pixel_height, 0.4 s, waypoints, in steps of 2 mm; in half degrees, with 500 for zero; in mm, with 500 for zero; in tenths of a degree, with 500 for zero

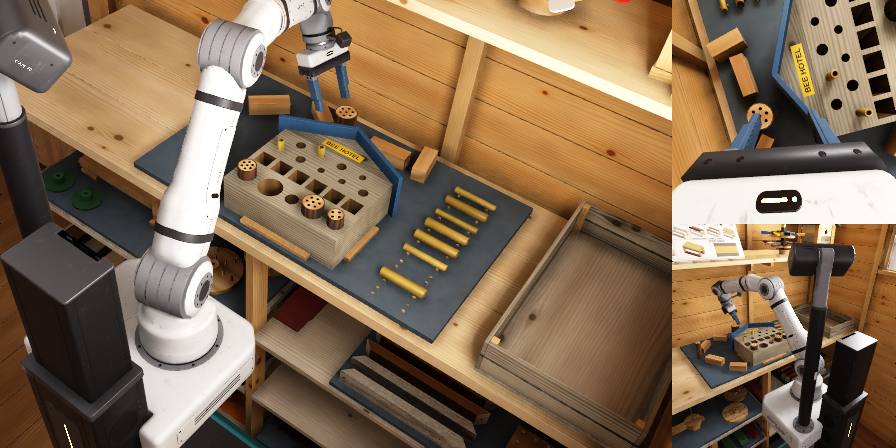R 77 999 1362, 27 92 -27, -72 1 -69, 67. Base. Camera 2049, 6 71 70, 100 -9 0

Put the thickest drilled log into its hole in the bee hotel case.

R346102510510507511500 B500500500
